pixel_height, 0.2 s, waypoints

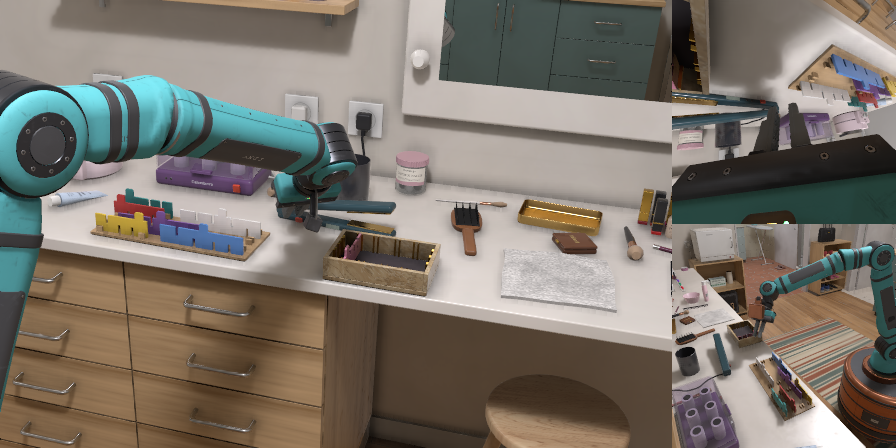R -60 587 1371, -27 72 64, -92 0 -39, 14. Camera 690, 1 41 91, 100 -3 0

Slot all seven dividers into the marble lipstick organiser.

R263200103500473501500
